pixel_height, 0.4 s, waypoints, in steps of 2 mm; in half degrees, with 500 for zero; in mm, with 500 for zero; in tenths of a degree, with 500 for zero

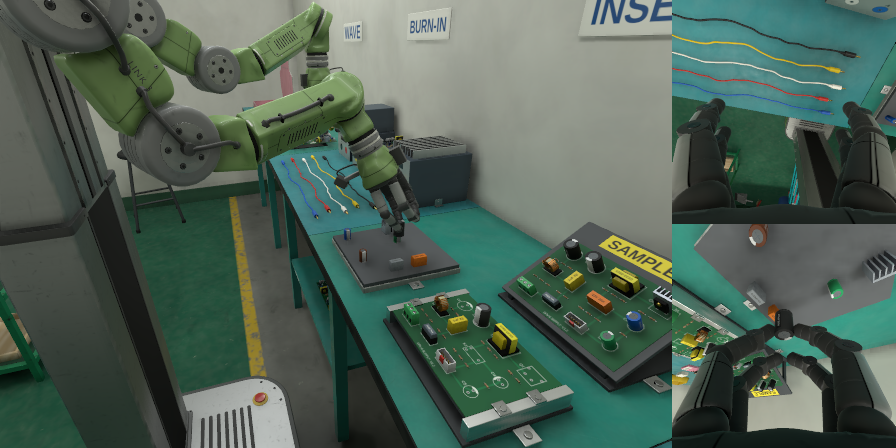R 127 314 651, 48 87 -11, 22 0 97, 18, tips 19 -16 146, 18 17 146, -18 10 144, -18 -9 144. L -52 211 1074, -1 100 0, 46 0 -89, 126, tips 18 74 147, 18 -74 147, -18 -74 147, -18 74 147. Base. Camera 1227, -1 44 90, 100 3 0

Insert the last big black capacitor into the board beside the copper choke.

R442239458499500499486t500502499i500497499m500504502r500496502 L319123508499501499500
